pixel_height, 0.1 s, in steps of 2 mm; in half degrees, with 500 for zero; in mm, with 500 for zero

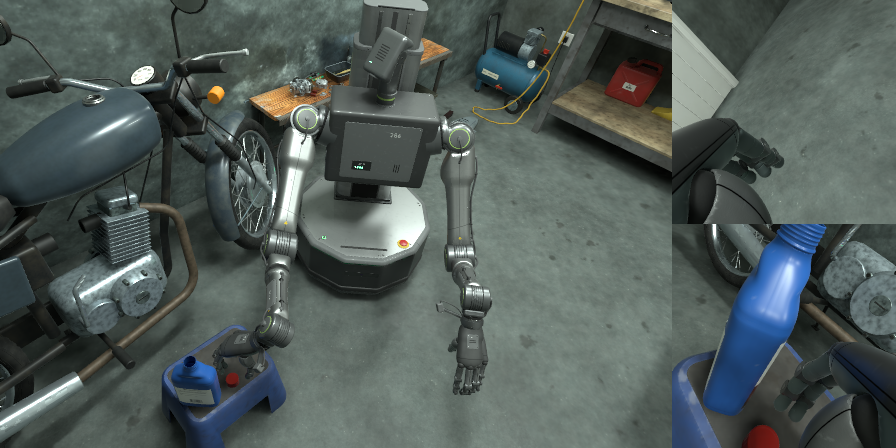R -188 1240 603, -3 99 -12, -97 0 26, 60, tips 18 17 148, 28 95 149, 7 94 149, -12 48 79, -25 47 71. L 476 1228 633, 0 100 0, 3 0 100, 114, tips 18 13 147, 25 -124 148, 5 -124 149, -15 -125 145, -33 -123 122. Camera 1527, 6 70 71, 100 -9 0

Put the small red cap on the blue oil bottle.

R230370145500503499495t500502500i500497500m500497500r500500501l500500500 L454368150
